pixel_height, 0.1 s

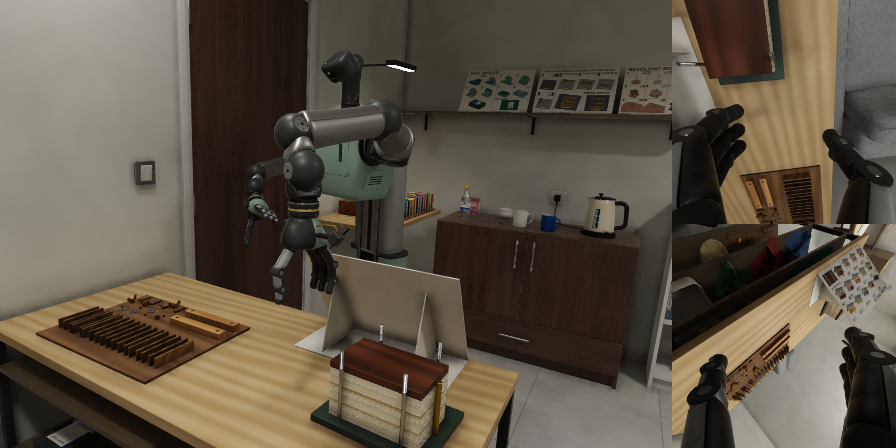R -269 393 1695, 21 56 -80, 65 -69 -31, 126, tips 0 -76 145, 23 74 147, 0 74 147, -23 74 147. L -56 320 885, 0 100 -2, -70 -1 -72, 89, tips 0 54 145, 23 -52 147, 0 -52 147, -23 -52 147. Base. Camera 592, 1 21 98, 100 -4 0

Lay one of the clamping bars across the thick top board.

R258230200500500500500t500500500i500499500m500500500r500500500 L302287274500500500501t500500500i500500500m500501500r500500500 B504484462
